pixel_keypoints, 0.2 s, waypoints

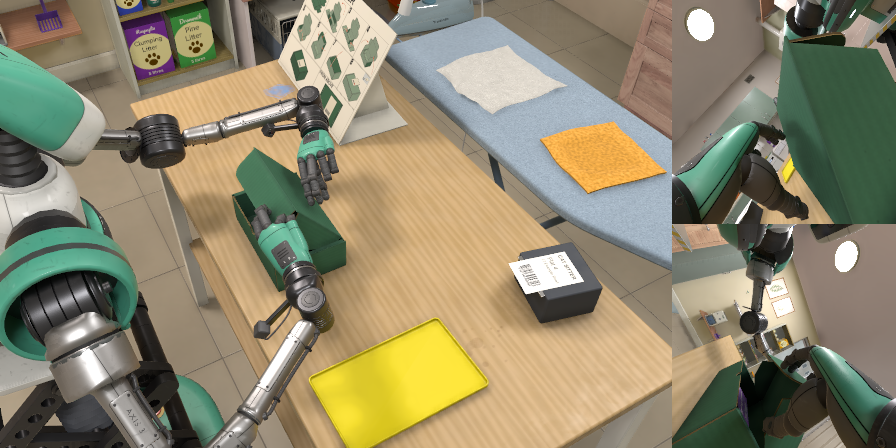R -106 19 1241, 1 -25 97, -60 -77 -20, 75, tips 15 2 124, 23 91 126, 7 93 125, -10 41 66, -22 40 60. L -32 -56 1342, 28 96 6, 17 -11 98, 96, tips 15 9 124, 24 -102 125, 6 -103 125, -10 -41 66, -21 -39 59. Base. Camera 1026, -3 -70 -71

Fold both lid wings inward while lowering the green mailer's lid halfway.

R434544494451549495425489496t500501500i500500500m499498500r500500500l500500500 L463383503t501500500i500499500m500500499l500500500 B500500500
